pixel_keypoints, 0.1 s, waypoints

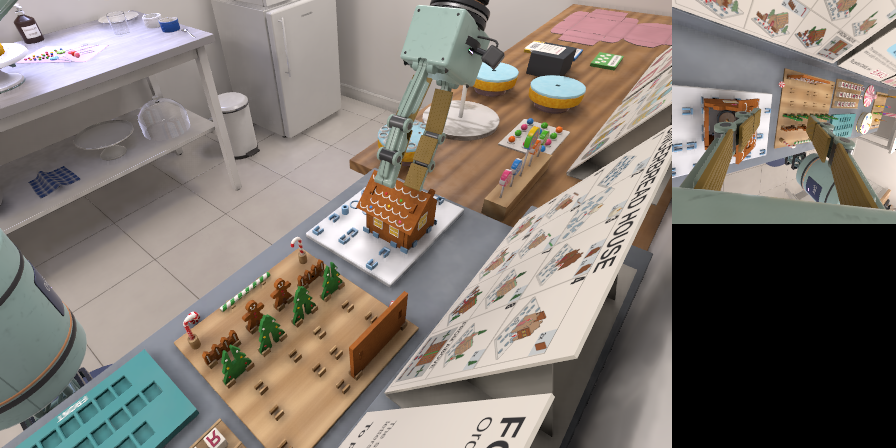R 111 -83 671, -29 93 24, -60 2 -80, 87. Base. Camera 1494, -6 -74 -67

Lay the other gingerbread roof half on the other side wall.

R585321461581433483542434462 B500500500
